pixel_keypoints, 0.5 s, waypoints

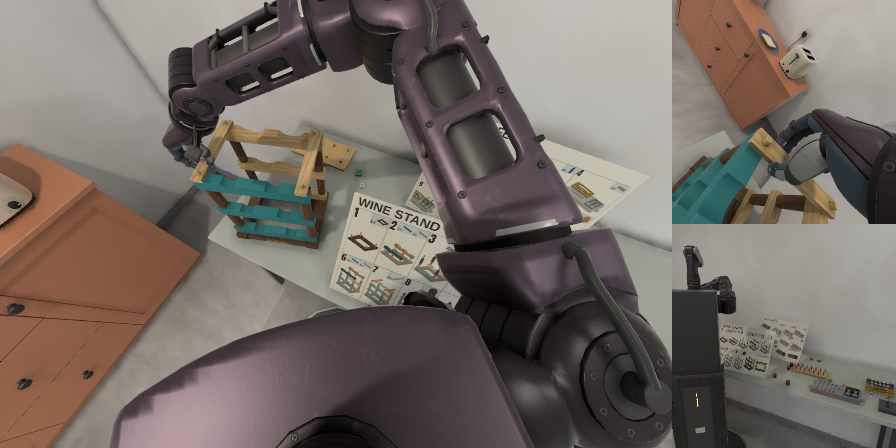R -279 -128 469, 2 34 94, -99 -13 7, 20, tips 13 23 104, 20 55 105, 5 55 105, -9 36 47, -18 35 43. Base. Camera 642, 0 -45 -89

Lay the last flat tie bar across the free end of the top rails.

R324343505381411502354406505t500491500i500510500m500510500r500500503l500499503 B500500500
